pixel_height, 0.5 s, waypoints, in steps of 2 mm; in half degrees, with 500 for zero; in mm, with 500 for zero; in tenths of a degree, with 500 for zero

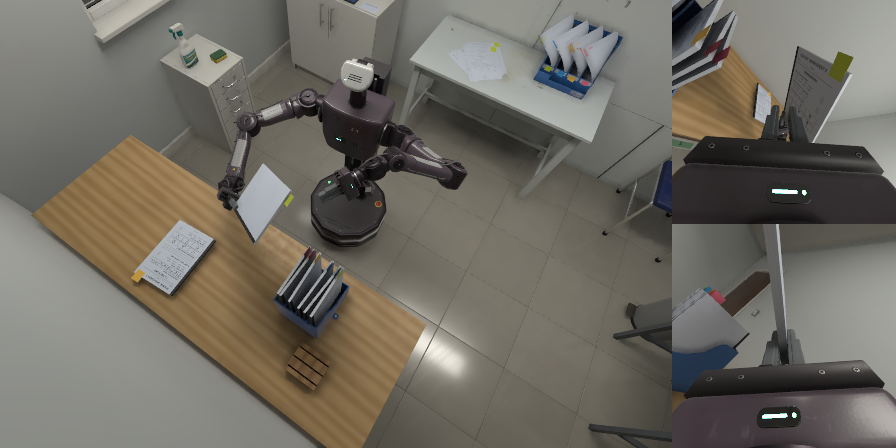R -336 1154 641, 44 -52 -73, -70 -71 8, 9. L -10 1031 624, -87 24 -43, -38 -88 28, 13. Base. Camera 2256, 3 89 45, 100 -3 0

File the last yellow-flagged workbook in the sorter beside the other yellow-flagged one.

R242216549476505540491 L322196612500500500500 B500500500
